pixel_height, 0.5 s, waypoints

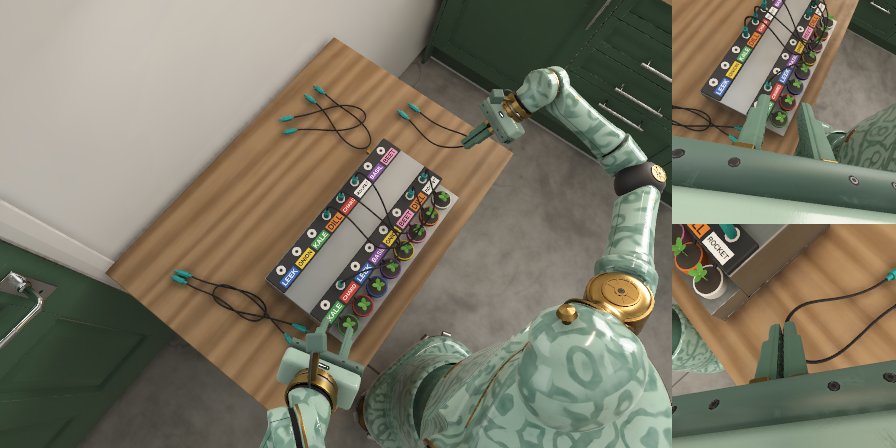R 376 933 538, -59 77 -25, -38 1 93, 3. L 35 718 61, 26 70 66, 93 -1 -36, 30. Base. Camera 1030, 5 95 32, 100 -5 0

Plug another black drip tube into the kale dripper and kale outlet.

R466099213499517502501 L345311285501502500500 B500500500
